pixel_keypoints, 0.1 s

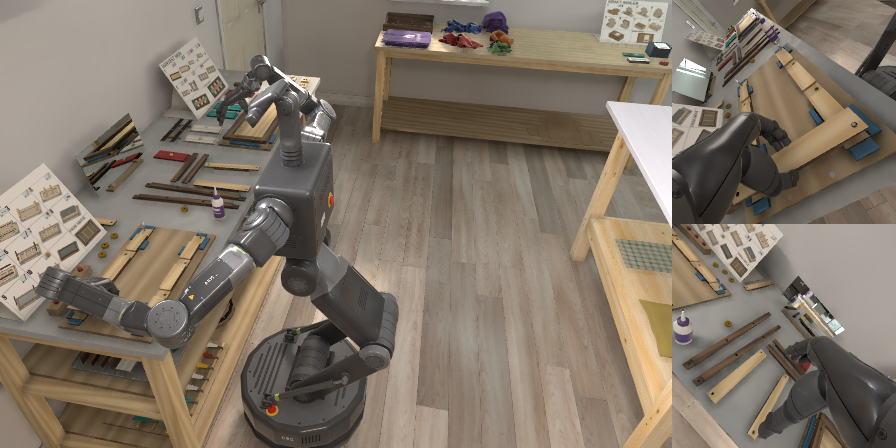R -368 -379 1846, -1 79 62, -99 6 -9, 96, tips 15 -12 123, 21 106 124, 4 106 125, -13 107 122, -28 104 102. L -641 238 1397, 0 79 61, -19 60 -78, 33, tips 15 -23 124, 24 -71 125, 6 -71 125, -9 -36 62, -21 -40 54. Base. Camera 1119, 1 -79 -62

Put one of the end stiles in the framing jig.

R397301500416346500385347500t500500500i500500500m500500500r500500500l500500500 L260580501269633505277619497t501483496i499509498m500509497r500500500l500500500 B500500500
